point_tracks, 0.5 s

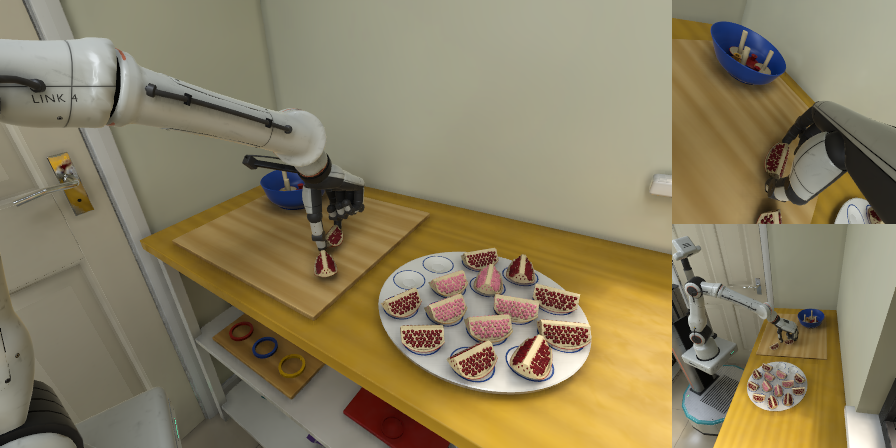R -14 18 812, 8 88 47, 38 -47 80, 45, tips 21 20 177, 21 112 178, 9 61 106, -14 58 94, -30 55 85. Base. Camera 452, -9 -87 -48
0: (324.0, 182.3, 0.755)
1: (323.2, 237.9, 0.786)
2: (334.4, 224.2, 0.838)
3: (0.021, 0.020, 0.177)
4: (0.021, 0.112, 0.178)
5: (0.009, 0.061, 0.106)
6: (-0.014, 0.058, 0.094)
7: (-0.030, 0.055, 0.085)
base: (0.000, 0.000, 0.000)

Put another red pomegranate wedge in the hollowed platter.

0: (324.5, 183.5, 0.757)
1: (325.9, 236.2, 0.797)
2: (332.9, 227.5, 0.830)
3: (0.021, 0.032, 0.176)
4: (0.022, 0.101, 0.177)
5: (0.009, 0.061, 0.099)
6: (-0.014, 0.058, 0.089)
7: (-0.029, 0.057, 0.079)
